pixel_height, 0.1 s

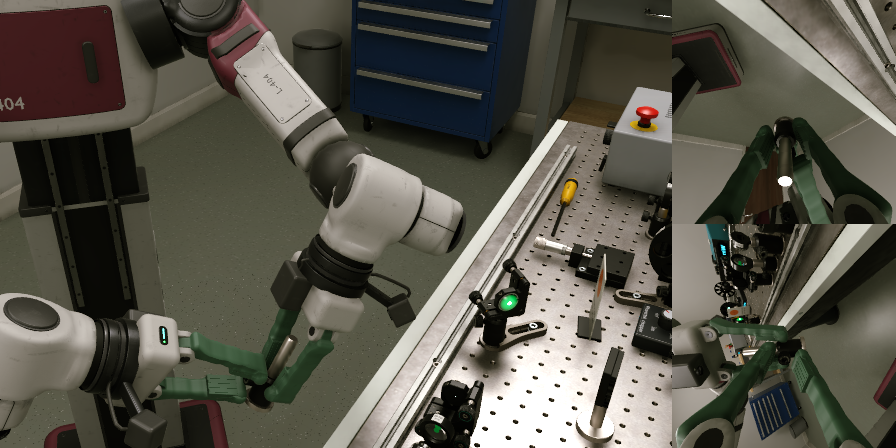R -86 501 516, 79 51 35, -58 81 12, 23. L -53 513 531, -43 89 -17, 36 0 -93, 23. Camera 582, 1 53 85, 100 -1 0

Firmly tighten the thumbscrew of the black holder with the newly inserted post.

R245377078500500500500 L276374070500500500487
